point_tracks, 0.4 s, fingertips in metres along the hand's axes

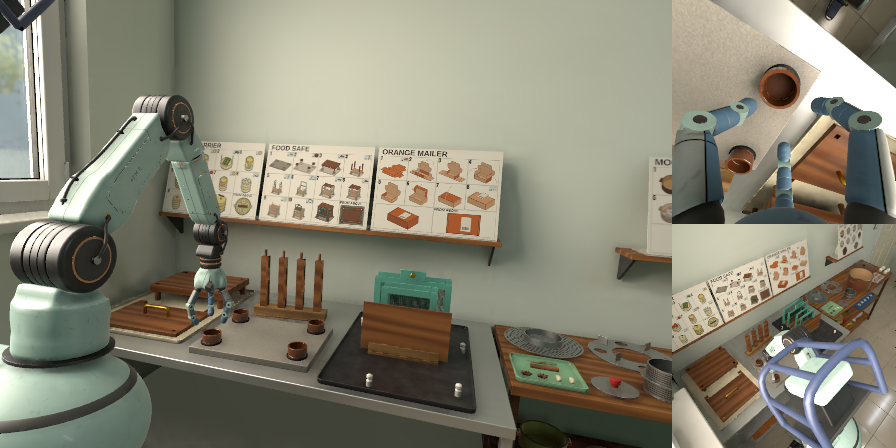R -367 270 1179, -5 99 13, -96 -8 25, 69, tips 0 -43 147, 37 21 147, -37 21 146. Base. Camera 533, 5 -99 -14
0: (209.6, 275.6, 1.163)
1: (223.1, 317.8, 1.168)
2: (195.9, 313.6, 1.190)
3 thumb: (0.000, -0.043, 0.147)
4 index: (0.037, 0.021, 0.147)
5 middle: (-0.037, 0.021, 0.146)
base: (0.000, 0.000, 0.000)

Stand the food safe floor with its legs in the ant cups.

0: (209.9, 275.7, 1.162)
1: (223.4, 317.9, 1.167)
2: (196.1, 313.6, 1.189)
4 index: (0.038, 0.021, 0.147)
base: (0.002, 0.030, 0.002)
